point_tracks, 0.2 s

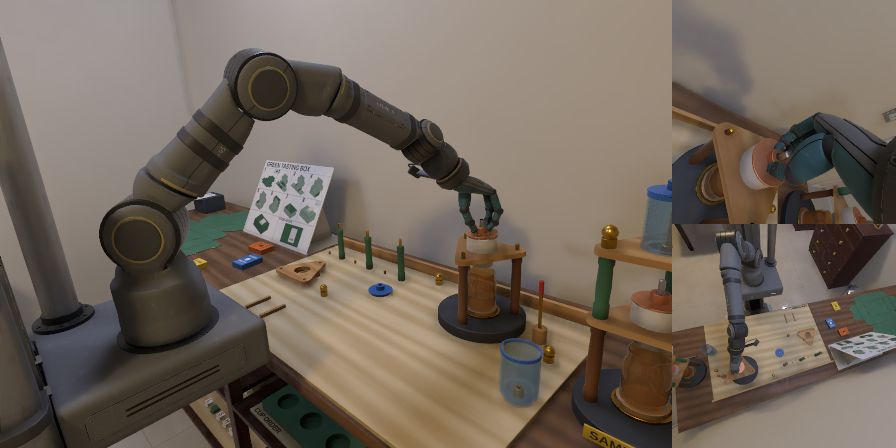R 288 3 823, 18 95 25, 96 -23 16, 14, tips 13 25 104, 18 53 105, 3 51 105. Base. Camera 492, -8 -95 -30
0: (473.6, 165.3, 0.793)
1: (471.9, 226.7, 0.820)
2: (487.5, 222.7, 0.826)
3: (0.013, 0.025, 0.104)
4: (0.018, 0.053, 0.105)
5: (0.003, 0.051, 0.105)
base: (0.000, 0.000, 0.000)

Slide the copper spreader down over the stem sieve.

0: (476.5, 166.9, 0.791)
1: (475.8, 227.5, 0.821)
2: (485.2, 225.4, 0.825)
3: (0.013, 0.035, 0.101)
4: (0.018, 0.047, 0.103)
5: (0.003, 0.048, 0.104)
